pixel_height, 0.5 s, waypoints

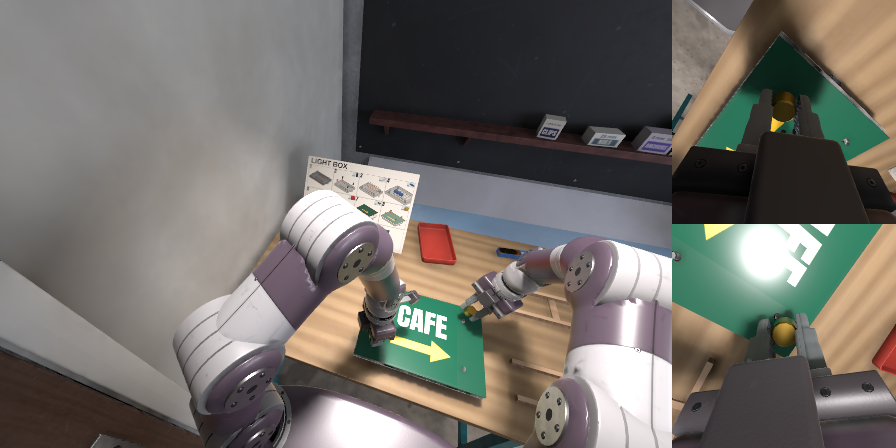R 363 666 350, -27 96 7, -42 -18 89, 26. L 98 681 290, 1 100 0, -20 0 98, 26. Base. Camera 790, 0 70 72, 100 0 0

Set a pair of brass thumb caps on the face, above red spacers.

R469311113484476496490 L373332109500500500490 B500500500
